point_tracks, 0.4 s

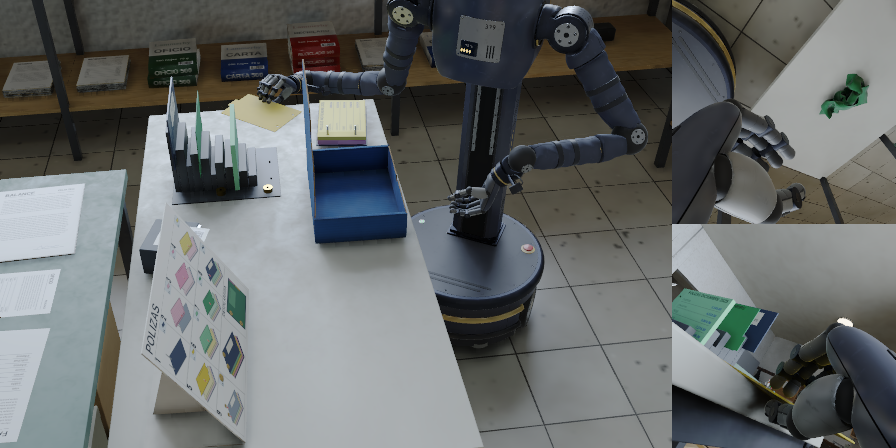R -209 -381 2488, -51 76 -39, -20 -55 -81, 10, tips 15 35 125, 21 60 126, 4 60 125, -12 60 122, -27 62 109. L 322 -56 2171, -97 12 21, -22 -78 -59, 24, tips 15 -28 124, 21 -66 125, 4 -66 125, -12 -67 122, -28 -69 109. Base. Camera 2046, -2 -78 -62
0: (288.8, 75.1, 2.535)
1: (269.7, 104.7, 2.500)
2: (267.1, 98.3, 2.476)
3: (0.015, 0.035, 0.125)
4: (0.021, 0.060, 0.126)
5: (0.004, 0.060, 0.125)
6: (-0.012, 0.060, 0.122)
7: (-0.027, 0.062, 0.109)
10: (497.1, 197.0, 2.146)
11: (451.6, 196.3, 2.158)
12: (453.8, 209.0, 2.184)
13: (0.015, -0.028, 0.124)
14: (0.021, -0.066, 0.125)
15: (0.004, -0.066, 0.125)
16: (-0.012, -0.067, 0.122)
17: (-0.028, -0.069, 0.109)
base: (0.000, 0.000, 0.000)

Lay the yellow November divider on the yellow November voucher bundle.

0: (288.8, 75.1, 2.535)
1: (269.3, 103.7, 2.496)
2: (267.6, 99.4, 2.480)
3: (0.015, 0.043, 0.125)
4: (0.021, 0.050, 0.126)
5: (0.004, 0.052, 0.126)
6: (-0.012, 0.052, 0.122)
7: (-0.027, 0.054, 0.109)
10: (497.1, 196.9, 2.146)
11: (451.6, 196.2, 2.158)
12: (453.8, 209.0, 2.184)
13: (0.015, -0.027, 0.124)
